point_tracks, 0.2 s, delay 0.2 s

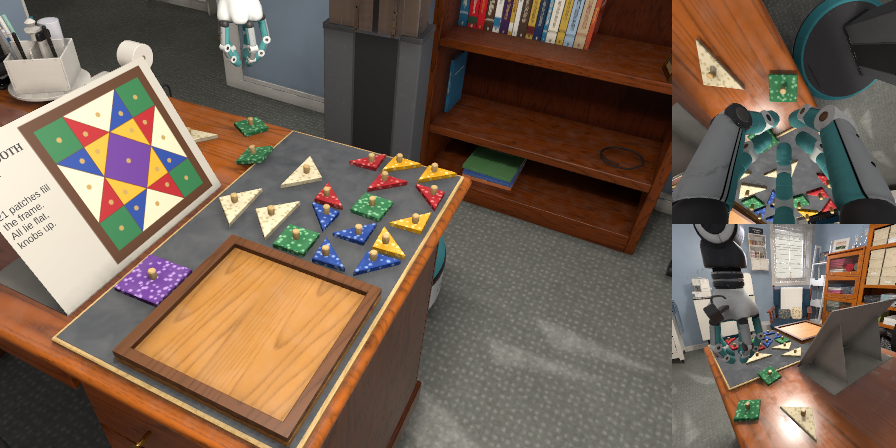R -212 -387 1299, 0 78 63, 93 24 -29, 28, tips 0 -22 147, 21 -7 147, 13 18 146, -13 18 146, -21 -7 147. Base. Camera 704, 1 -78 -63
0: (238.2, 3.3, 1.223)
1: (234.7, 54.6, 1.306)
2: (252.7, 57.8, 1.292)
3: (0.000, -0.022, 0.147)
4: (0.021, -0.007, 0.147)
5: (0.013, 0.018, 0.146)
6: (-0.013, 0.018, 0.146)
7: (-0.021, -0.007, 0.147)
base: (0.000, 0.000, 0.000)

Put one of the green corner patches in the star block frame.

0: (240.2, 20.4, 1.247)
1: (236.5, 69.7, 1.330)
2: (254.3, 73.0, 1.316)
3: (0.000, -0.023, 0.146)
4: (0.021, -0.007, 0.146)
7: (-0.021, -0.007, 0.146)
